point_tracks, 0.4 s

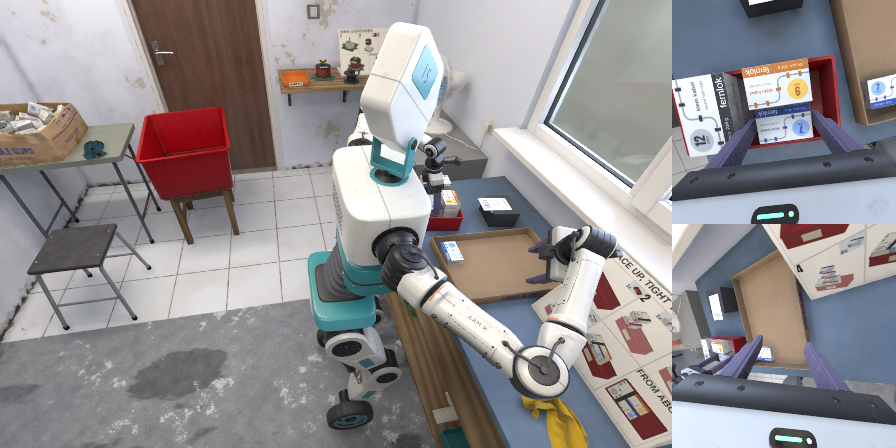R 555 117 957, 7 29 95, -22 94 -27, 78. L 400 -87 1397, 17 72 67, 1 68 -73, 102. Base. Camera 955, 1 -73 -68
0: (555.8, 255.9, 0.842)
1: (533.3, 247.8, 0.970)
2: (531.2, 281.7, 0.943)
10: (433.0, 178.2, 1.317)
11: (435.7, 211.5, 1.353)
12: (429.1, 192.7, 1.442)
base: (0.000, 0.000, 0.000)

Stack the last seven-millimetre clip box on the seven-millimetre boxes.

0: (555.8, 255.9, 0.842)
1: (533.3, 247.8, 0.970)
2: (531.2, 281.6, 0.943)
10: (435.9, 168.3, 1.281)
11: (438.6, 202.8, 1.317)
12: (431.6, 184.0, 1.406)
